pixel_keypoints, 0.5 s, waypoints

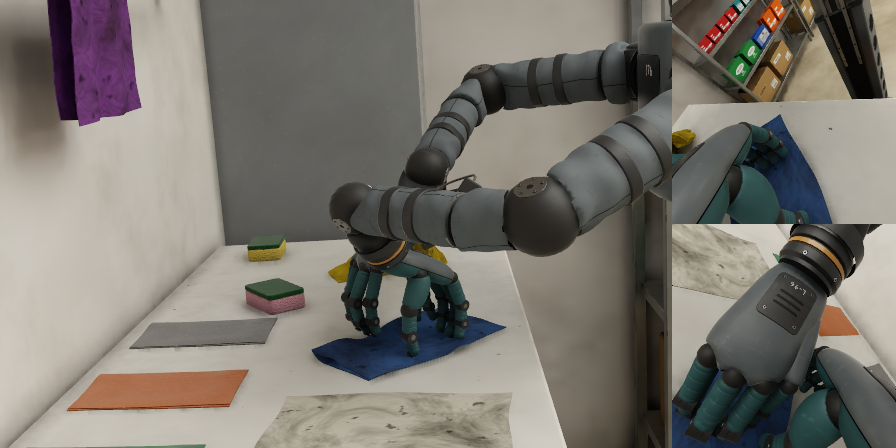R 80 131 1238, 11 98 13, -78 17 -60, 64, tips 15 7 124, 21 86 125, 4 87 126, -12 87 122, -28 89 109. L 130 149 1181, 10 97 21, -76 21 -62, 65, tips 15 -6 124, 21 -87 125, 4 -86 125, -13 -87 122, -27 -89 109. Camera 401, -8 -98 -19

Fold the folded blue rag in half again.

R547526502581642503533665501t500500500i500500500m500500500r500500500l500500500 L587525496572670497616644495t500498500i500500499m500500500r500501500l500499500
